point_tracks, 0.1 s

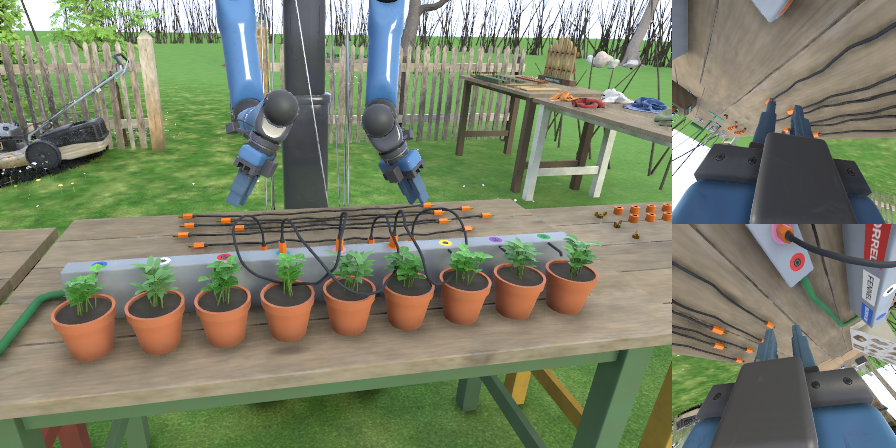R -220 -56 1037, -46 86 22, -22 13 -97, 24. L 204 -67 1161, 48 76 43, -66 0 75, 24. Base. Camera 518, 2 -91 -40
0: (259.2, 149.8, 1.011)
1: (240.4, 197.1, 1.058)
2: (232.0, 198.6, 1.015)
10: (396.1, 156.6, 1.110)
11: (409.6, 196.5, 1.178)
12: (423.7, 195.8, 1.144)
base: (0.000, 0.000, 0.000)

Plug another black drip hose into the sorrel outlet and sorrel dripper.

0: (258.7, 157.7, 1.032)
1: (235.4, 201.0, 1.079)
2: (229.0, 203.6, 1.036)
10: (402.8, 161.2, 1.119)
11: (418.8, 197.6, 1.191)
12: (431.7, 198.3, 1.155)
